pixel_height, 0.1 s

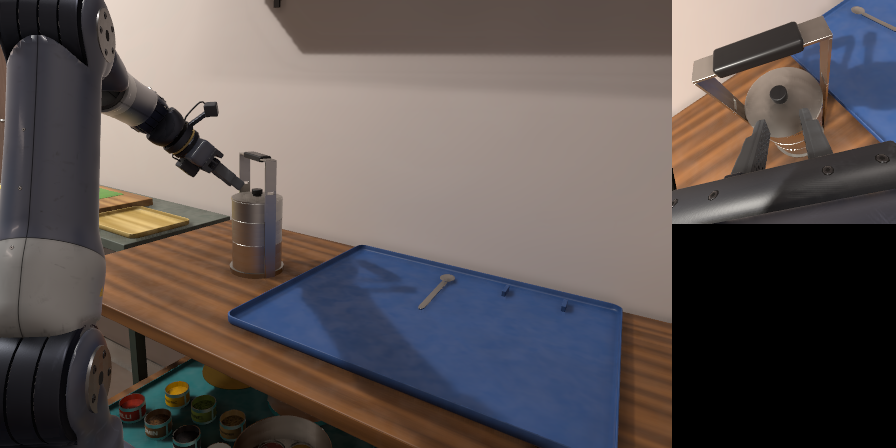R -208 192 959, 62 64 45, 59 0 -81, 35. Base. Camera 401, 1 28 96, 100 -5 0

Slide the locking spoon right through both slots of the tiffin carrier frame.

R231182210497498503495 B500500500
